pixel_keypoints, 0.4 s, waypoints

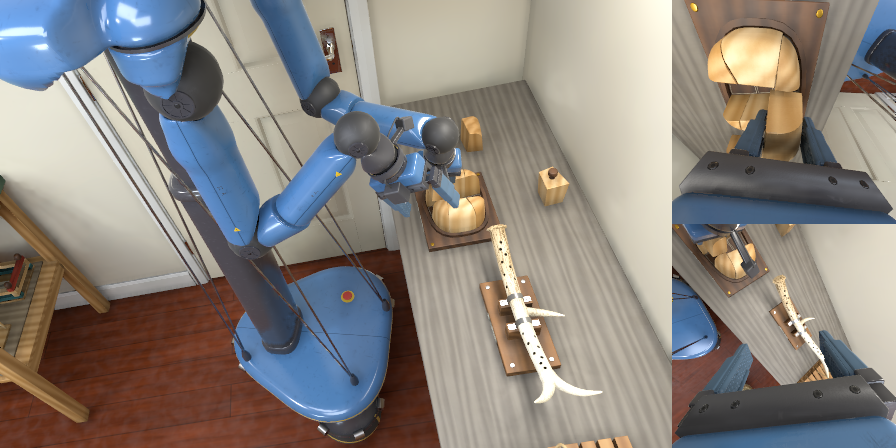R 172 -38 1028, 62 47 63, 75 -15 -64, 94. L 247 -102 1341, 15 35 92, -99 5 14, 47. Base. Camera 1130, -17 -62 -77

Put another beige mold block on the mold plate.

R555417500566476500618460500 L600424531587458528612455529 B500500500
